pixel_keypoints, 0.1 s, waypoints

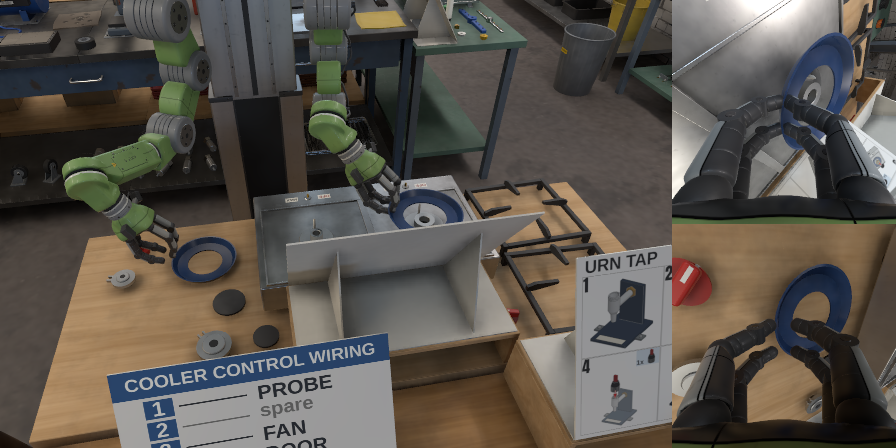R -407 65 1177, 44 63 64, 88 -43 -19, 15, tips 18 -16 147, 18 15 146, -18 15 146, -18 -16 146. L 133 -48 1173, 60 72 35, 72 -30 -63, 0, tips 18 5 146, 18 -7 145, -18 -6 145, -18 5 145. Base. Camera 880, -1 -75 -66

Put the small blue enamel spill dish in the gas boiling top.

R297493501324545501339534500t500500500i500500501m500500501r500500501 L525420510559474508549479511t500473482i500536474m499536475r500465474 B500500500
